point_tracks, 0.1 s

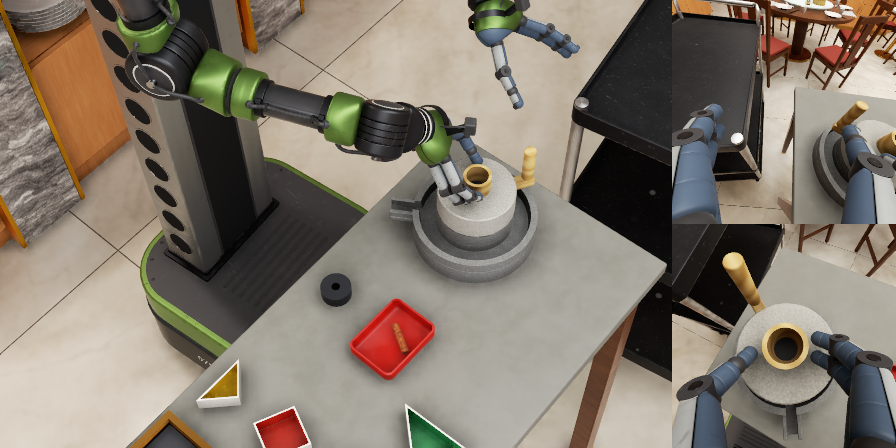R 221 -76 1812, 62 54 57, -20 81 -55, 58, tips 0 -38 145, 12 37 147, -12 37 146. L 341 -249 1851, 67 74 8, -65 63 -41, 126, tips 0 75 145, 12 -74 147, -12 -74 147. Base. Camera 1624, -6 -56 -83
0: (429.0, 132.6, 1.744)
1: (474.4, 157.4, 1.834)
2: (468.2, 195.4, 1.790)
3: (0.000, -0.038, 0.145)
4: (0.012, 0.037, 0.147)
5: (-0.012, 0.037, 0.146)
10: (493.6, 17.7, 1.841)
11: (515.3, 98.5, 1.821)
12: (566.3, 47.4, 1.881)
13: (0.000, 0.075, 0.145)
14: (0.012, -0.074, 0.147)
15: (-0.012, -0.074, 0.147)
base: (0.000, 0.000, 0.000)

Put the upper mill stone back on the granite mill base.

0: (428.4, 117.9, 1.715)
1: (474.6, 143.8, 1.805)
2: (468.3, 182.1, 1.762)
3: (0.000, -0.038, 0.146)
5: (-0.012, 0.038, 0.146)
10: (493.6, 17.7, 1.841)
11: (515.3, 98.5, 1.821)
12: (566.3, 47.3, 1.881)
